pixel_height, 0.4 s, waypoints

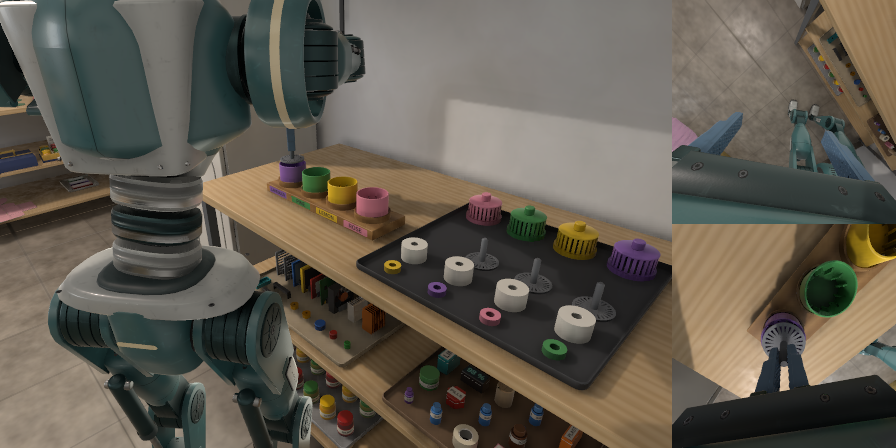R -132 363 1205, 0 100 -1, 13 -1 -99, 11. L -510 245 976, 0 100 0, 99 0 -17, 110. Base. Camera 502, -1 45 89, 100 2 0

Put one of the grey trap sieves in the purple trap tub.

R291155109501501500489 L107127257 B500500500
